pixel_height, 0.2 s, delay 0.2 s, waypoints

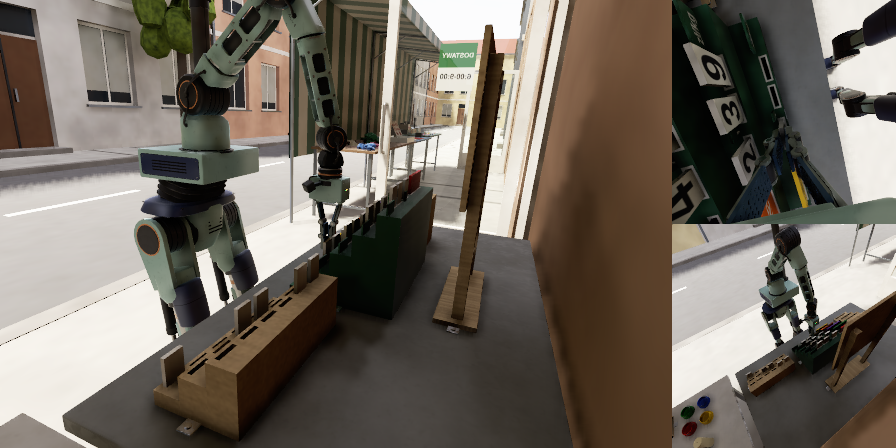R -9 346 980, 0 100 0, -91 0 41, 6. Base. Camera 422, 1 29 96, 100 -4 0

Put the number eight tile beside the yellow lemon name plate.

R327241075500500500518 B500500500
